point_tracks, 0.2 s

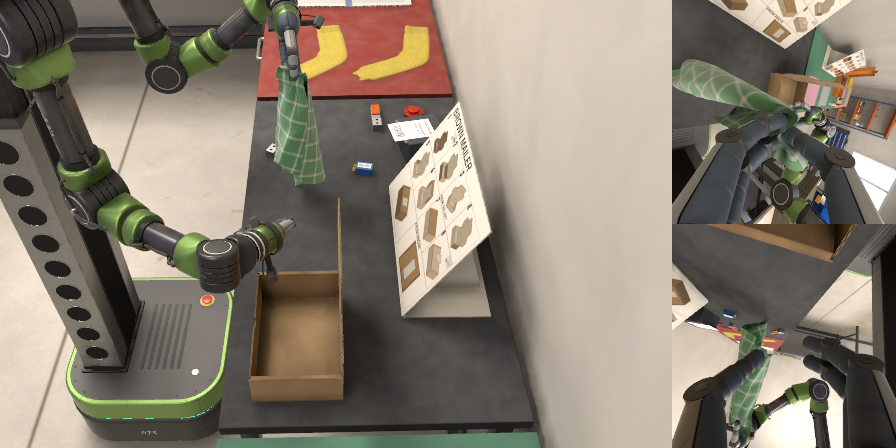R -144 9 1363, -3 -18 98, -94 34 4, 42, tips 0 -30 146, 12 29 146, -12 29 146. L -92 -324 1426, 14 99 -7, 11 -9 -99, 0, tips 0 5 145, 12 -6 147, -12 -2 147. Base. Camera 1151, -1 -70 -71
0: (260.8, 239.1, 1.245)
1: (279.5, 222.3, 1.362)
2: (251.7, 232.4, 1.364)
3: (0.000, -0.030, 0.146)
4: (0.012, 0.029, 0.146)
5: (-0.012, 0.029, 0.146)
10: (285.2, 19.9, 1.434)
11: (292.8, 71.8, 1.416)
12: (292.4, 74.7, 1.436)
13: (0.000, 0.005, 0.145)
14: (0.012, -0.006, 0.147)
15: (-0.012, -0.002, 0.147)
base: (0.000, 0.000, 0.000)

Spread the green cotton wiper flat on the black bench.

0: (260.7, 239.1, 1.245)
1: (279.4, 222.2, 1.362)
2: (251.6, 232.4, 1.364)
10: (285.1, 19.8, 1.434)
11: (292.7, 71.8, 1.416)
12: (292.3, 74.7, 1.435)
13: (0.000, -0.020, 0.130)
14: (0.012, 0.015, 0.136)
15: (-0.012, 0.018, 0.135)
